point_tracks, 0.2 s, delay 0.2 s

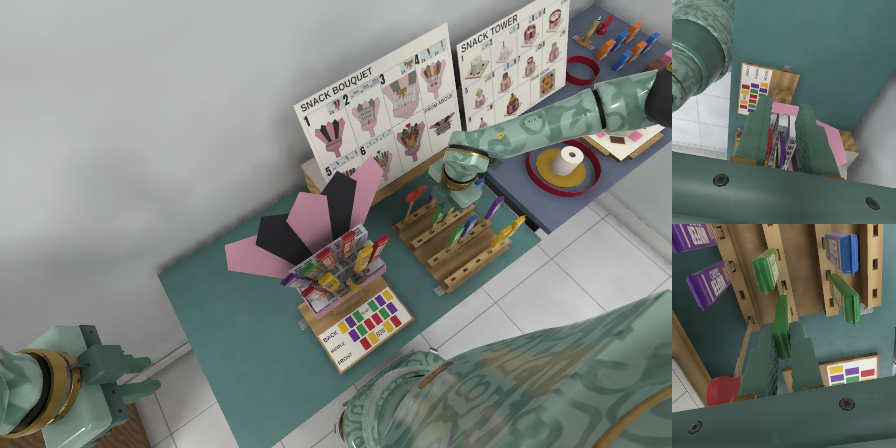R 251 -42 835, 5 42 90, 57 73 -38, 12. L -241 190 443, 20 31 93, -57 -74 37, 22. Base. Camera 905, -5 -43 -90
0: (455.0, 177.3, 0.727)
1: (437.5, 200.1, 0.841)
2: (446.7, 209.8, 0.829)
10: (51.7, 386.6, 0.331)
11: (135.8, 361.1, 0.451)
12: (148.0, 391.0, 0.435)
base: (0.000, 0.000, 0.000)

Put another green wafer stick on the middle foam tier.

0: (449.4, 162.8, 0.646)
1: (428.4, 192.1, 0.758)
2: (438.1, 202.3, 0.747)
10: (51.4, 387.2, 0.331)
11: (135.6, 361.4, 0.450)
12: (147.9, 391.3, 0.435)
